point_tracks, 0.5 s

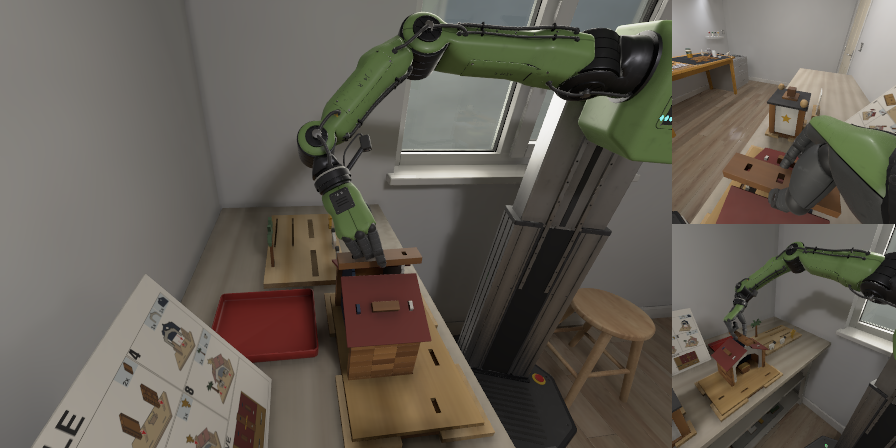R 75 54 535, 44 75 49, 11 50 -86, 16, tips 15 24 124, 15 67 126, 7 44 66, -10 41 59. Base. Camera 536, 4 -87 -50
0: (349.5, 199.8, 0.476)
1: (374.9, 247.4, 0.550)
2: (379.7, 259.1, 0.519)
3: (0.015, 0.024, 0.124)
4: (0.015, 0.067, 0.126)
5: (0.007, 0.044, 0.066)
6: (-0.010, 0.041, 0.059)
base: (0.000, 0.000, 0.000)

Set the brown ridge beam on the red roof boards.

0: (352.2, 205.8, 0.482)
1: (375.6, 255.6, 0.550)
2: (378.3, 262.6, 0.532)
3: (0.016, 0.033, 0.123)
4: (0.016, 0.059, 0.124)
5: (0.006, 0.044, 0.066)
